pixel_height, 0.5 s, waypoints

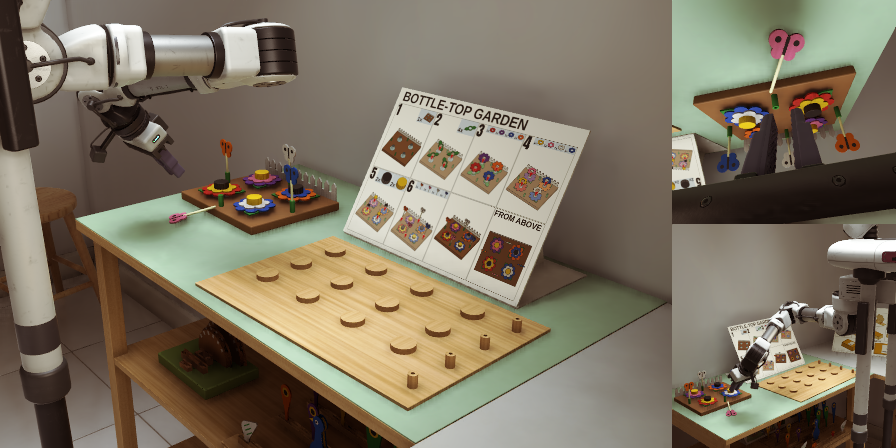R -316 487 1528, 45 79 41, -67 0 74, 16. Base. Camera 601, 0 37 93, 100 0 0

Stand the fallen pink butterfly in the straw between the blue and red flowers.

R162190064513555479500 B500500500
